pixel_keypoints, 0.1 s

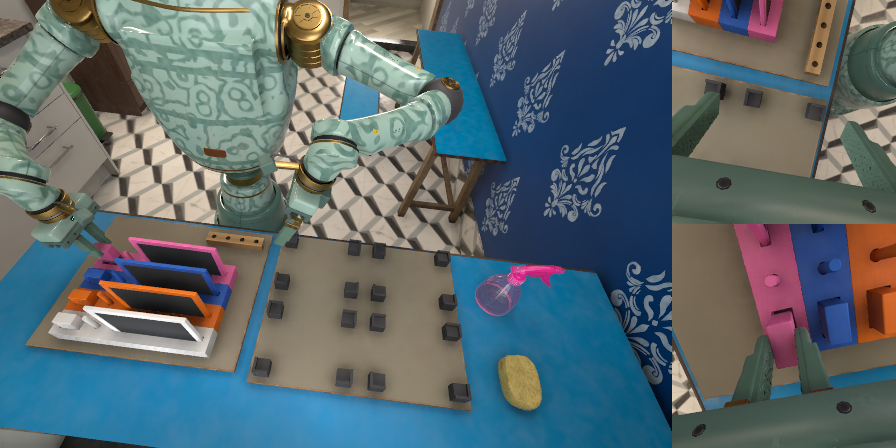R -538 52 701, 10 63 77, -11 78 -62, 21. L -101 -16 629, -47 51 72, 9 -78 62, 110. Base. Camera 724, 7 -61 -79

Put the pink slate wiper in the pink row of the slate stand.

R228485515272526509264544516 L474434500 B500500500
